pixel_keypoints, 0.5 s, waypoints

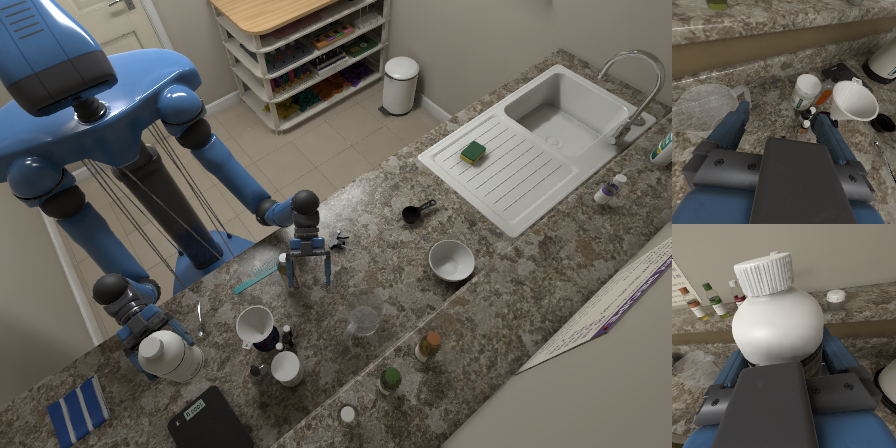R -370 300 838, 73 65 -22, -68 64 -35, 90. L -74 163 1053, 5 100 -2, -100 5 2, 94. Base. Camera 1215, -4 -52 -86

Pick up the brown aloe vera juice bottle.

R303640500354670499316724501 L471520501453585501493582501 B500500500
